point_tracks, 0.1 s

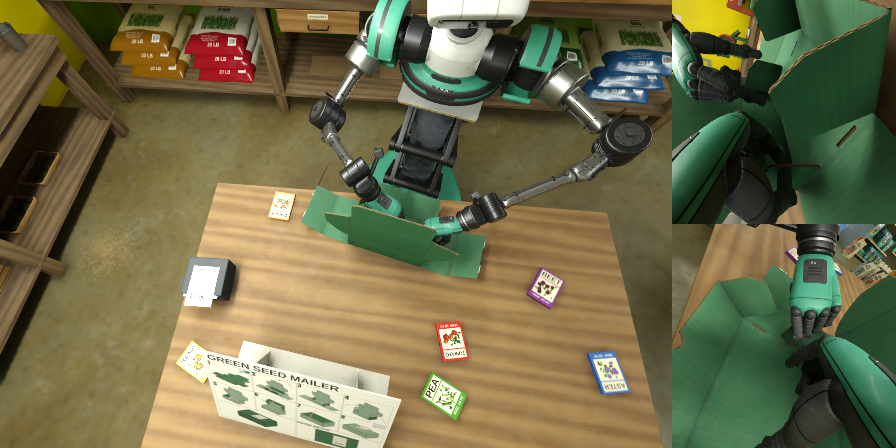R 153 -18 1008, 4 41 91, 86 45 -24, 65, tips 14 -10 123, 14 97 126, 6 43 74, -10 40 66, -21 39 60. L 270 70 1005, -23 78 58, 95 32 -6, 0, tips 17 -37 107, 19 -50 107, 6 -45 62, -10 -43 56, -22 -42 51. Base. Camera 1778, -4 -41 -91
0: (390.3, 198.3, 0.898)
1: (373.2, 210.9, 1.018)
2: (398.5, 223.6, 0.998)
3: (0.014, -0.010, 0.123)
4: (0.014, 0.097, 0.126)
5: (0.006, 0.043, 0.074)
6: (-0.010, 0.040, 0.066)
7: (-0.021, 0.039, 0.060)
10: (440.9, 214.3, 0.935)
11: (427.8, 247.2, 1.004)
12: (421.4, 245.1, 1.005)
13: (0.017, -0.037, 0.107)
14: (0.019, -0.050, 0.107)
15: (0.006, -0.045, 0.062)
16: (-0.010, -0.043, 0.056)
17: (-0.022, -0.042, 0.051)
base: (0.000, 0.000, 0.000)

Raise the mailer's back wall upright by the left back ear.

0: (381.1, 181.6, 0.879)
1: (366.2, 200.3, 0.997)
2: (394.0, 212.2, 0.968)
3: (0.015, -0.011, 0.124)
4: (0.015, 0.106, 0.124)
10: (440.5, 214.7, 0.938)
11: (427.5, 247.3, 1.008)
12: (421.1, 245.2, 1.009)
13: (0.019, -0.046, 0.101)
14: (0.022, -0.041, 0.101)
15: (0.006, -0.045, 0.063)
16: (-0.010, -0.044, 0.056)
17: (-0.021, -0.041, 0.052)
base: (0.000, 0.000, 0.001)
